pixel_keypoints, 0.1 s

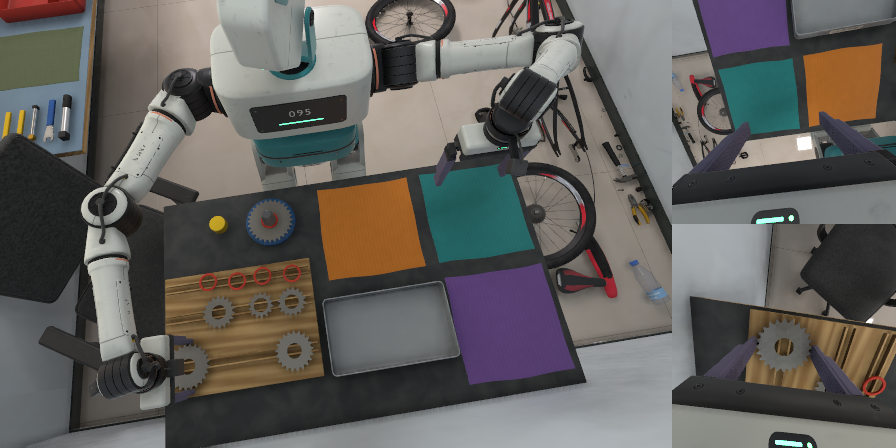R -345 332 863, 3 31 95, -16 -94 31, 100. L 286 -106 788, 3 32 95, -99 15 -2, 128. Base. Camera 939, -3 -32 -95

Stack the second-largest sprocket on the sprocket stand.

R324716486350750489349674486 L654381500
